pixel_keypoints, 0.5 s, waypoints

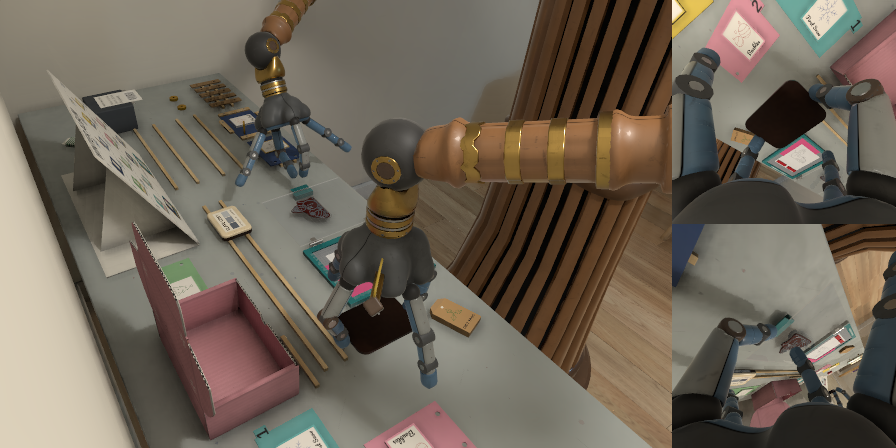R -91 -127 1261, 26 95 18, 48 3 -88, 34, tips 0 -27 178, 146 0 157, 0 26 179, -143 0 160. L 61 141 782, -3 78 62, -84 32 -44, 99, tips 0 60 179, 116 0 177, 0 -60 178, -116 0 177. Base. Camera 744, 3 -78 -62

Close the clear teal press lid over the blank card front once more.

R447345500t500500500m500500500r497500497 L569604391527725402589673400t500479494m499531491r500500500 B500500500
